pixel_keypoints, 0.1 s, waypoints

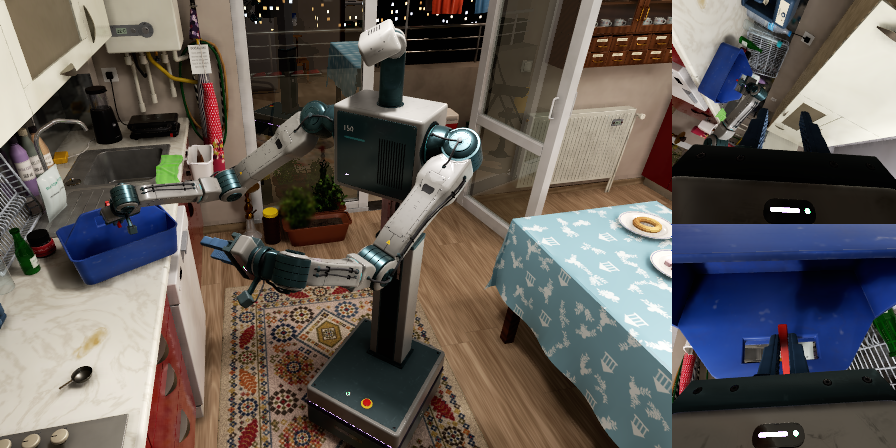R -747 -11 1566, -49 33 81, -72 37 -59, 10. L -273 54 1010, -88 -19 44, -24 -61 -76, 40. Camera 1012, 0 -84 -54

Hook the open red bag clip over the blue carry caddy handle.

R286475500293488507272499492 L420553500370523500382546499
